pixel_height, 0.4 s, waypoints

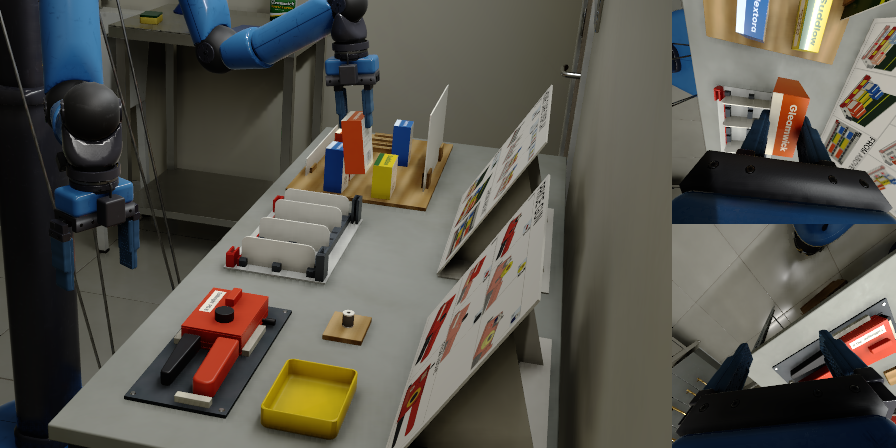R -295 557 1157, 0 100 -1, 65 0 76, 94. L 68 487 1724, 13 99 -7, 97 -15 -22, 39. Base. Camera 683, 2 38 93, 100 -6 0

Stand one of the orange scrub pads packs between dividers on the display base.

R097268125 L330145187506502513498 B500500500
